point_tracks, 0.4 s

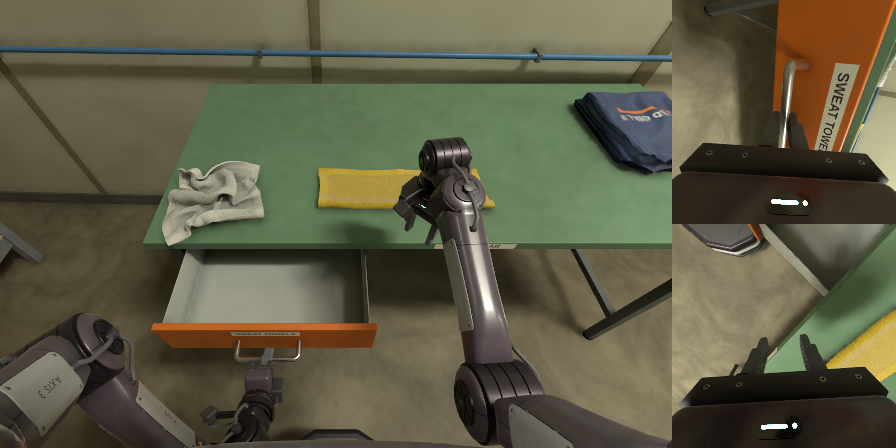R 182 18 716, 0 61 79, -70 -56 44, 44. L -152 301 743, -3 -32 95, 0 -95 -32, 12. Base. Head 0 52. Camera 1464, 0 -61 -79
0: (431.2, 193.7, 0.621)
1: (430.8, 239.9, 0.702)
2: (406.8, 223.0, 0.730)
10: (257.5, 400.2, 0.630)
11: (267.4, 350.3, 0.738)
12: (268.3, 361.7, 0.749)
base: (0.000, 0.000, 0.000)
head: (0.000, 0.907)

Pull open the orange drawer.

0: (431.2, 193.7, 0.621)
1: (430.9, 239.8, 0.702)
2: (406.8, 223.0, 0.730)
10: (258.4, 404.0, 0.627)
11: (268.5, 356.0, 0.738)
12: (269.0, 363.3, 0.744)
